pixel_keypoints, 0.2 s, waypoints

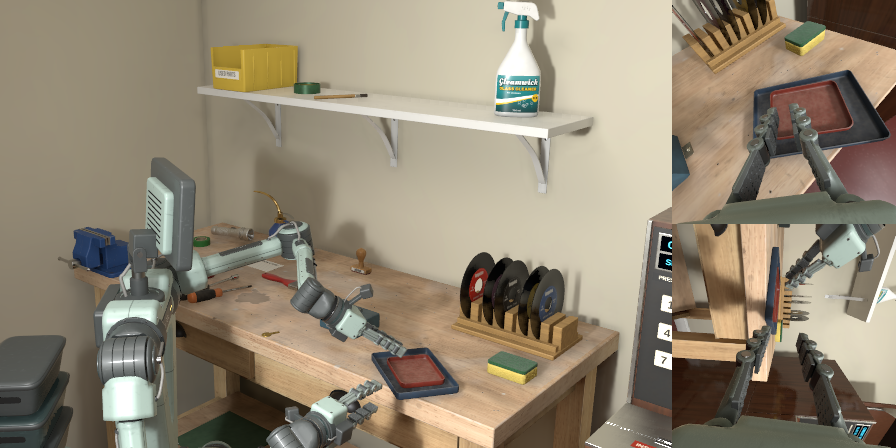R 67 346 1589, 62 -18 76, 15 -93 -35, 40. L 133 275 1797, 79 50 35, 24 27 -93, 18. Camera 824, 0 -96 -28

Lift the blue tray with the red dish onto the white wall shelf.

R499805517537790513538750515 L508647521555679521549669520
